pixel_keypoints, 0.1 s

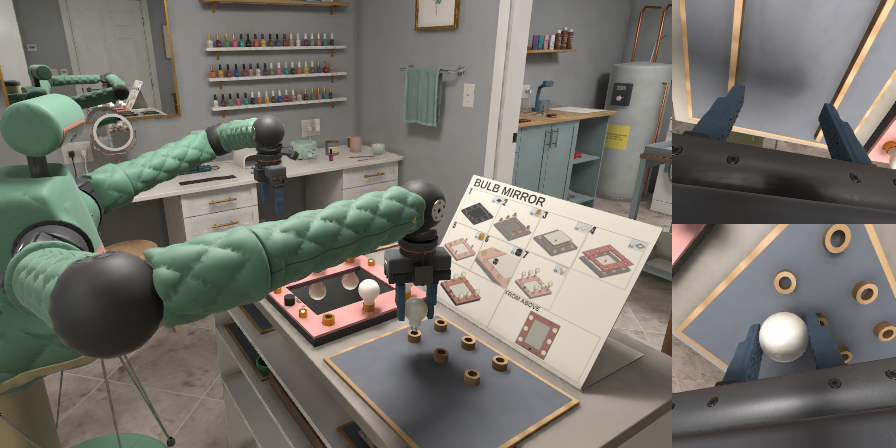R 147 163 888, 2 94 34, 99 -6 9, 43. L -180 -54 1364, 2 94 35, 53 29 -80, 78. Base. Camera 552, -2 -94 -35

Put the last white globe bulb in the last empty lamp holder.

R554534517541627504564614531 L434409500444477500429464500 B500500500
